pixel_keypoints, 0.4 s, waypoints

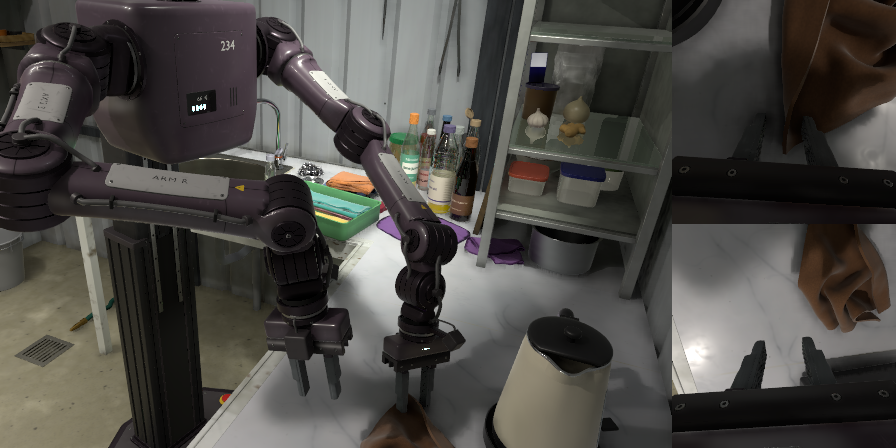R -24 235 751, 14 93 34, 94 -2 -34, 38. L 136 311 912, -3 99 17, -89 5 -45, 38. Camera 676, 5 -91 -42

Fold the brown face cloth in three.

R469633500 L580666499571765509580761490
